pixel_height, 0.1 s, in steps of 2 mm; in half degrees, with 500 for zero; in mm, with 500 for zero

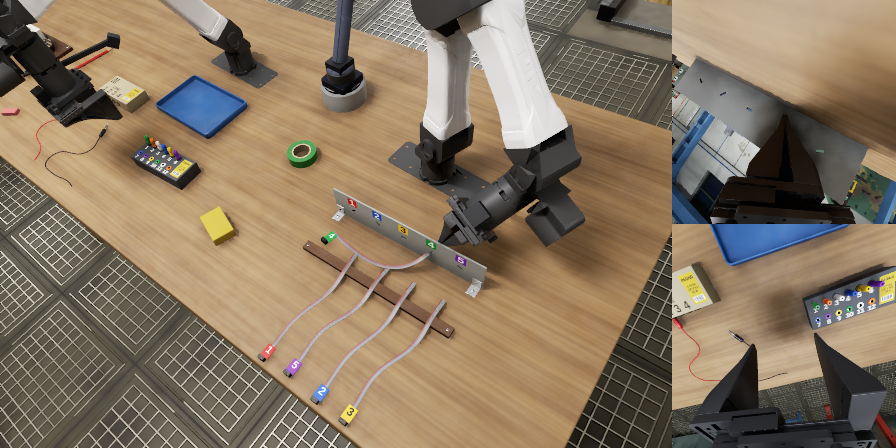R -571 604 787, 6 100 4, 72 -2 -70, 75. L 72 700 440, -80 55 -25, 49 36 -79, 0. Camera 1584, -12 80 58, 99 14 0

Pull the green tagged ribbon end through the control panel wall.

R107106490 L441244441502502498500
